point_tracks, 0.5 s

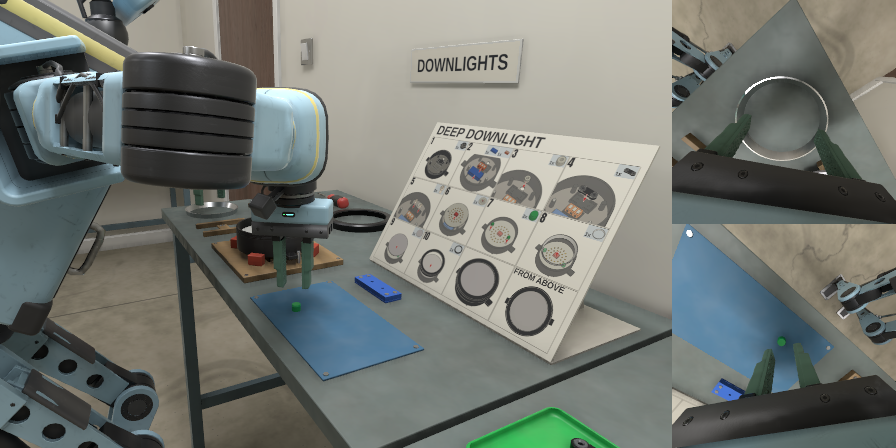R -63 82 730, -1 96 28, -99 -5 15, 27. L -338 -72 1305, -1 96 27, 36 -25 90, 88. Base. Camera 335, 1 -96 -28
0: (291.6, 200.2, 0.696)
1: (308.4, 278.6, 0.727)
2: (277.9, 276.5, 0.734)
10: (207.0, 151.5, 1.272)
11: (221.2, 192.2, 1.353)
12: (197.3, 200.3, 1.256)
base: (0.000, 0.000, 0.000)

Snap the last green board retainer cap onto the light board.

0: (292.0, 205.9, 0.697)
1: (309.0, 284.2, 0.727)
2: (278.4, 282.1, 0.734)
10: (207.1, 151.6, 1.272)
11: (221.3, 192.3, 1.354)
12: (197.4, 200.4, 1.257)
